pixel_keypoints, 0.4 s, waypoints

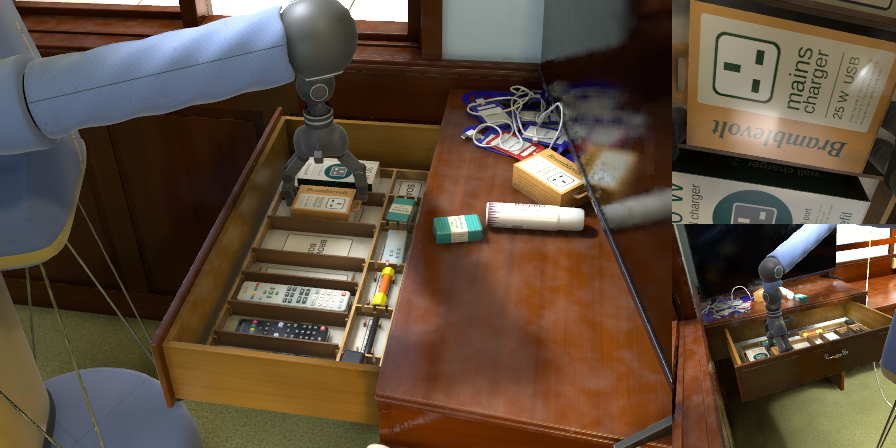R -21 -65 1884, 7 79 61, -99 0 12, 129, tips 0 -77 177, 15 75 178, -15 75 178. Base. Camera 1823, -7 -79 -61

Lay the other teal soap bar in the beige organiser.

R482336475524410475450409477t500500500i500501499m500500500 B500500500
